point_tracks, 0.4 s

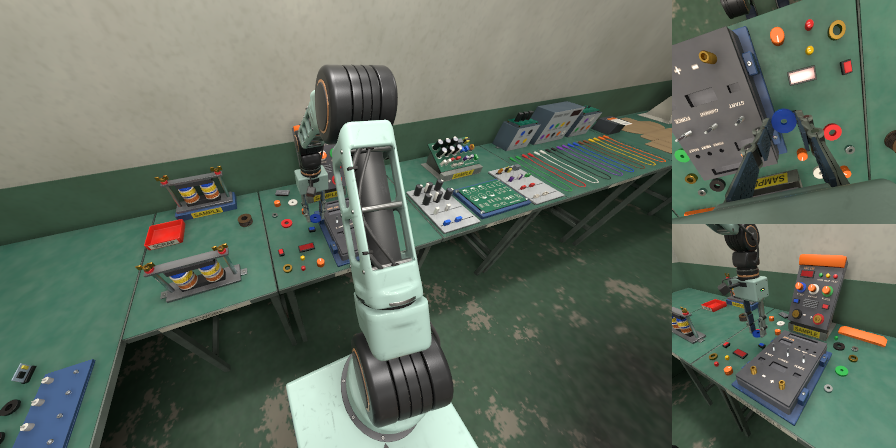R -78 -35 827, 0 70 71, -94 24 -23, 40. Base. Camera 682, 0 -69 -72
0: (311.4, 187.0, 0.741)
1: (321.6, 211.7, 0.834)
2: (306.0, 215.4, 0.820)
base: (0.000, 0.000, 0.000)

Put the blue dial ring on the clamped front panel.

0: (333.0, 179.4, 0.734)
1: (339.0, 205.5, 0.825)
2: (327.3, 208.3, 0.814)
